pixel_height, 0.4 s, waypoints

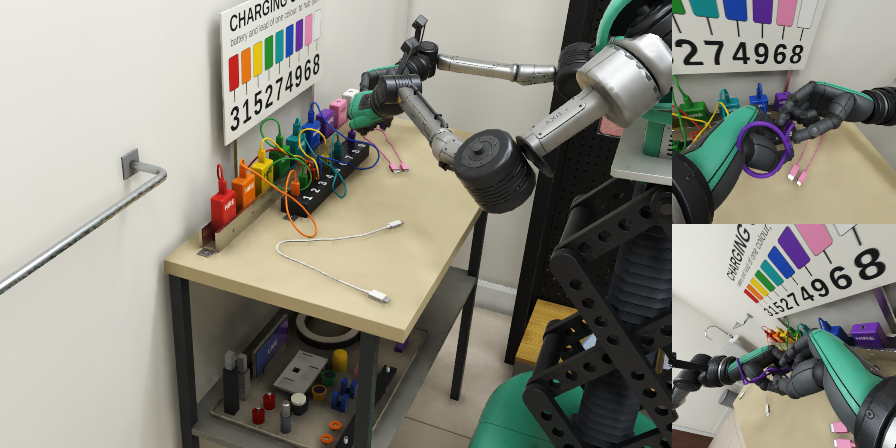R 109 580 1521, -3 17 -99, -100 5 3, 7, tips 15 31 124, 15 63 126, 6 44 74, -10 40 66, -21 39 60. L 115 626 1514, 37 71 60, 88 -7 -47, 0, tips 15 -36 124, 17 -57 126, 6 -45 63, -10 -43 56, -22 -42 51. Base. Camera 744, 2 50 87, 100 -4 0

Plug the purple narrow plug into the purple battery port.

R390095116499547496499t500500500i499500500m500500500l500500500 L380121119500500500501t506473488i504526487m500500500r500500500l500500500 B500500500
